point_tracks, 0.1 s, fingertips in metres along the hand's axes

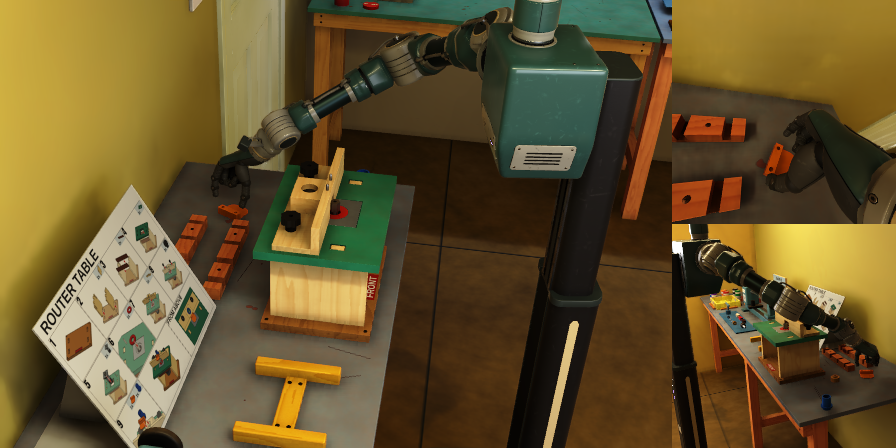R -252 -63 2137, -18 92 34, -81 -34 47, 44, tips 15 6 124, 15 87 125, 6 43 74, -10 40 66, -22 39 60. Base. Camera 1172, 3 -84 -55
0: (235.4, 147.5, 2.096)
1: (238.4, 200.4, 2.122)
2: (217.8, 191.7, 2.152)
3 thumb: (0.015, 0.006, 0.124)
4 index: (0.015, 0.087, 0.125)
5 middle: (0.006, 0.043, 0.074)
6 ring: (-0.010, 0.040, 0.066)
7 little: (-0.022, 0.039, 0.060)
base: (0.000, 0.000, 0.000)

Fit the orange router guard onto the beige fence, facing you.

0: (235.0, 150.1, 2.100)
1: (237.8, 202.9, 2.126)
2: (217.3, 194.0, 2.156)
4 index: (0.015, 0.088, 0.126)
7 little: (-0.021, 0.039, 0.060)
